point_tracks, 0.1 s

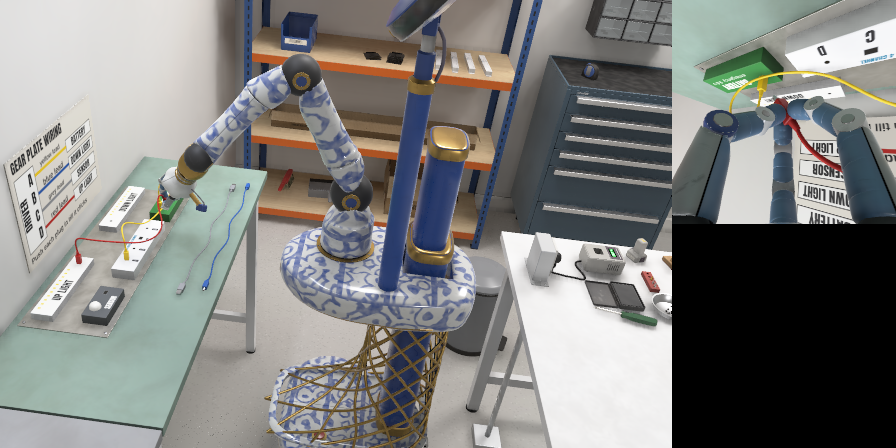R -468 -70 1710, -52 38 77, -82 1 -57, 5, tips 0 -7 144, 12 6 145, -10 4 146. Base. Camera 1895, 9 -83 -55
0: (180.9, 179.3, 1.618)
1: (170.9, 197.9, 1.717)
2: (162.3, 197.8, 1.703)
3: (0.000, -0.007, 0.144)
4: (0.012, 0.006, 0.145)
5: (-0.010, 0.004, 0.146)
base: (0.000, 0.000, 0.000)

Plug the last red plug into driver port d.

0: (178.0, 177.5, 1.622)
1: (165.1, 199.7, 1.713)
2: (154.0, 197.1, 1.694)
3: (0.000, 0.003, 0.139)
4: (-0.018, -0.005, 0.123)
5: (0.020, -0.006, 0.124)
